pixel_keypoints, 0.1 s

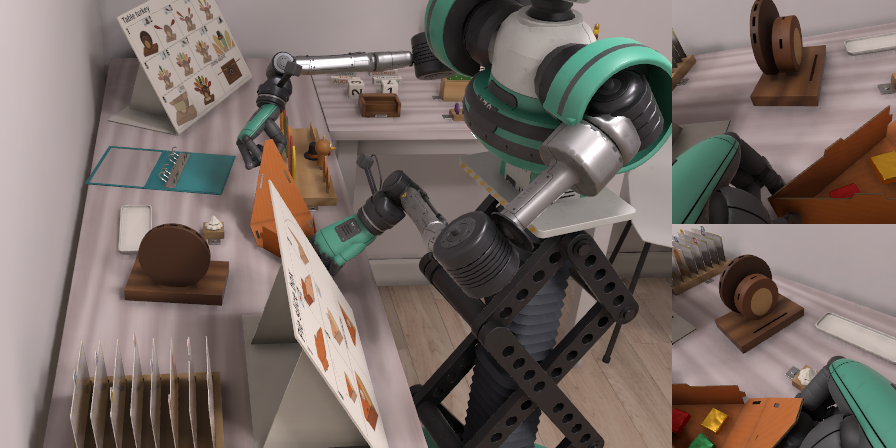R -128 -102 1915, 35 94 0, -86 33 -40, 0, tips 21 44 80, 18 47 124, 6 44 75, -10 40 66, -23 39 60. L -26 75 1779, -24 61 75, 87 -22 45, 0, tips 15 -39 123, 15 -61 125, 7 -45 63, -10 -43 56, -22 -42 51. Base. Camera 978, 5 -87 -50

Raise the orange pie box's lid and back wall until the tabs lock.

R421365493445449496435454496t500500500i499503501m500499500r500500500l500500500 L501502501490560501480564501t502481492i503519493m500500500r500500500l500500500 B500500500
